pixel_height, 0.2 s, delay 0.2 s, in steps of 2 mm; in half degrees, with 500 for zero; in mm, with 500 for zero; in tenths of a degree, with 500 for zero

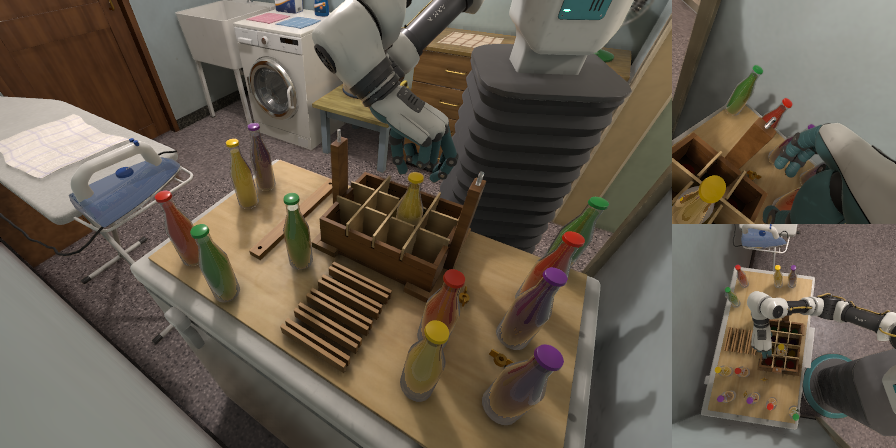R 128 314 446, 10 99 -3, 90 -11 -43, 39, tips 14 20 124, 24 74 125, 6 73 125, -10 40 66, -21 39 60. Base. Camera 1425, -2 70 71, 100 3 0

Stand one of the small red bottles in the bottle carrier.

R436209557497503499499t500500500i500500500m500500500r500500500l500500500 B500500500
